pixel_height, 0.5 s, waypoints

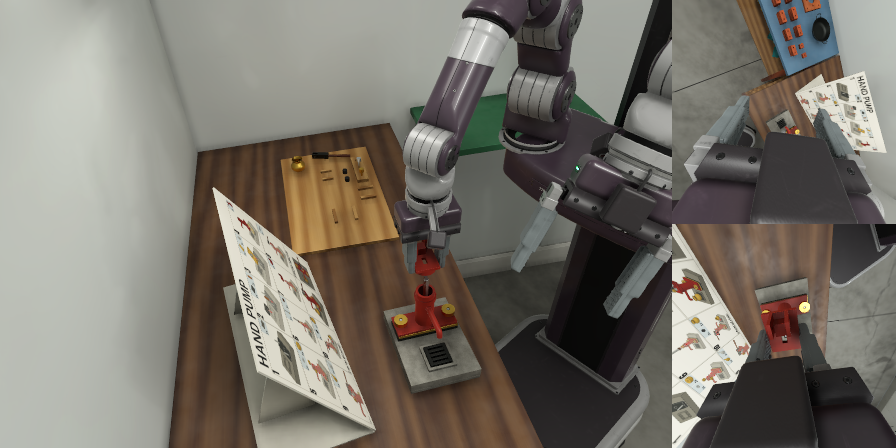R 100 623 608, 0 100 2, 98 0 18, 42. L 210 412 363, -42 86 -28, -86 -30 41, 94. Base. Camera 815, -5 66 75, 100 8 0

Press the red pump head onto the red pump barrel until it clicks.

R426270173499495500490 L566279402 B500500500
